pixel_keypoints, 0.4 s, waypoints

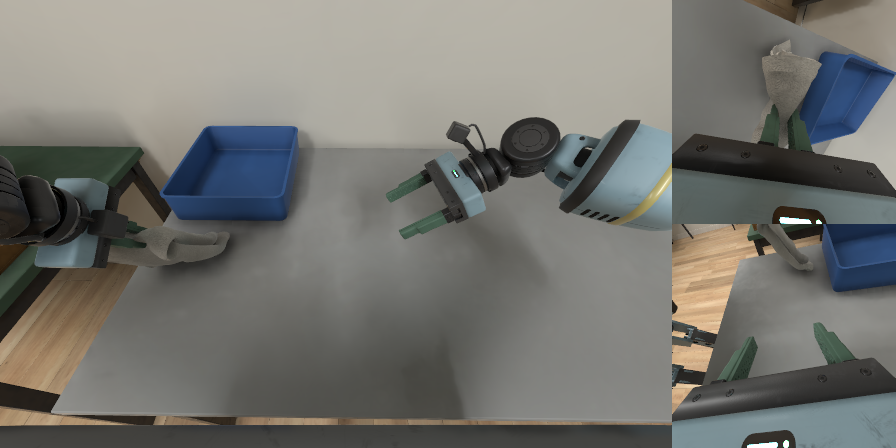R 115 -20 465, -82 44 35, -12 -75 65, 80. L -332 22 432, 0 22 97, 0 -97 22, 12. Base. Head 0 49. Camera 518, 0 -66 -75

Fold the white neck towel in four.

R629432498571515499555454499 L228492498302506497300530500 B392499502 E500499
